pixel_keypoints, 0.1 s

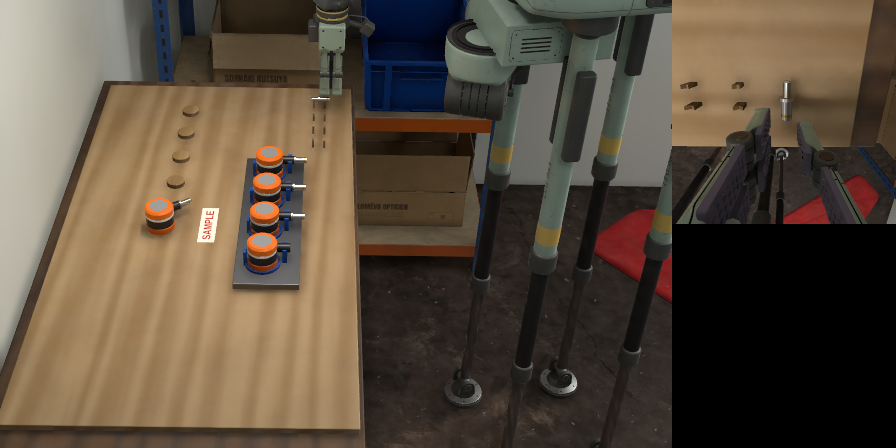R -11 -293 2112, -2 79 61, 0 -61 79, 23. Base. Camera 1932, 2 -79 -61

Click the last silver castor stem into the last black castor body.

R495211501494297501494281501 B500500500
